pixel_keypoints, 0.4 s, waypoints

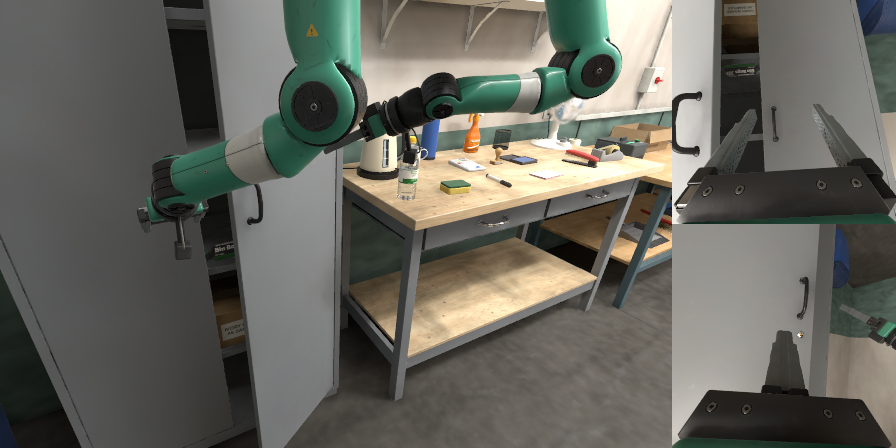R -13 -161 762, -81 26 53, -42 38 -83, 0. L -322 -4 707, -43 21 88, -85 21 -47, 80. Base. Camera 1363, 1 -90 -43

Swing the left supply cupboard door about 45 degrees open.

R542351500 L339472500309504500363488500 B536551428
